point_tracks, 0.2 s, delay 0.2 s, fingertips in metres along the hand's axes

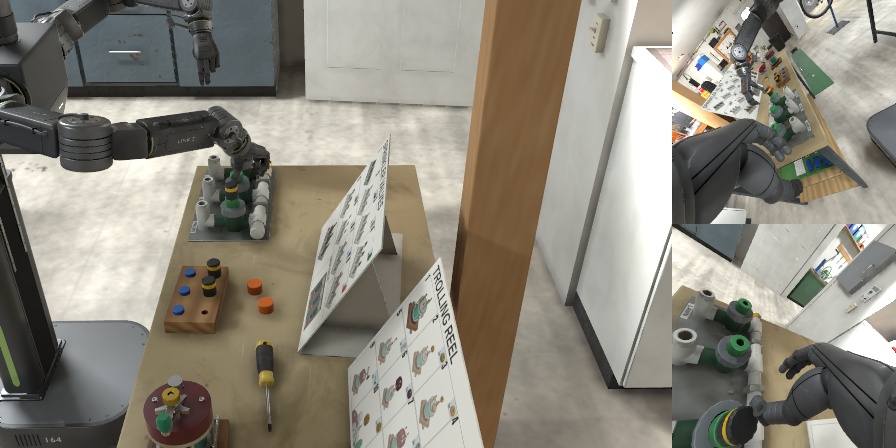R -199 -109 1696, -1 83 57, 55 -47 69, 47, tips 32 13 101, 20 72 106, 6 72 105, -8 34 55, -18 33 50. L -361 -399 1984, 0 83 56, -29 -54 79, 31, tips 13 -17 105, 20 -61 105, 6 -61 105, -9 -34 55, -18 -32 50. Base. Camera 995, 1 -83 -56
0: (246.3, 130.2, 1.628)
1: (240.5, 182.6, 1.673)
2: (258.5, 170.4, 1.719)
3 thumb: (0.032, 0.013, 0.101)
4 index: (0.020, 0.072, 0.106)
5 middle: (0.006, 0.072, 0.105)
6 ring: (-0.008, 0.034, 0.055)
7 little: (-0.018, 0.033, 0.050)
10: (197.8, 34.0, 1.916)
11: (201.1, 73.3, 2.004)
12: (203.9, 80.4, 1.964)
13 thumb: (0.013, -0.017, 0.105)
14 index: (0.020, -0.061, 0.105)
15 middle: (0.006, -0.061, 0.105)
16 ring: (-0.009, -0.034, 0.055)
17 little: (-0.018, -0.032, 0.050)
base: (0.000, 0.000, 0.000)

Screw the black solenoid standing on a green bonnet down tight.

0: (230.1, 135.3, 1.614)
1: (222.0, 189.8, 1.652)
2: (245.6, 173.9, 1.711)
3 thumb: (0.017, -0.005, 0.101)
4 index: (0.020, 0.072, 0.105)
10: (197.7, 34.1, 1.914)
11: (201.0, 73.3, 2.002)
12: (203.8, 80.5, 1.961)
15 middle: (0.005, -0.061, 0.105)
